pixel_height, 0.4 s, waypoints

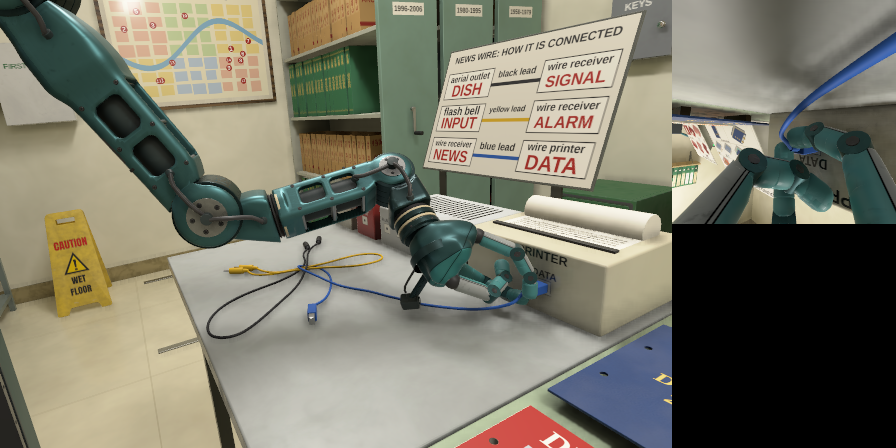R 225 259 497, 81 52 -27, 50 -38 78, 16, tips 0 29 105, 11 6 147, -7 4 147. Base. Camera 298, -2 27 96, 100 8 0

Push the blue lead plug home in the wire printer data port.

R522297038500500500516t500499498i514508501m491505503 B500500499
